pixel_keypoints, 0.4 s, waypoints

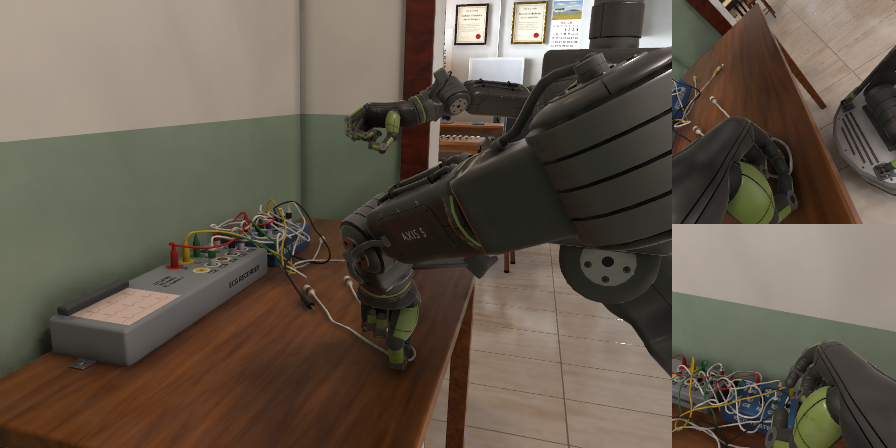R 49 -156 1138, -51 83 -23, -86 -46 23, 13, tips 17 27 106, 17 67 108, 6 44 75, -10 40 66, -22 39 60. L 80 177 711, -1 97 23, -22 22 -95, 0, tips 18 -38 107, 19 -51 108, 7 -45 63, -10 -43 56, -22 -42 51. Base. Camera 333, 1 -97 -23

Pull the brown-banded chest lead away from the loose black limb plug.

R552314500531389499515377501t500500500i500500500m500500500r500500500l500500500 L571575495t501490494i502509494m500500500r500500500l500500500 B500500500
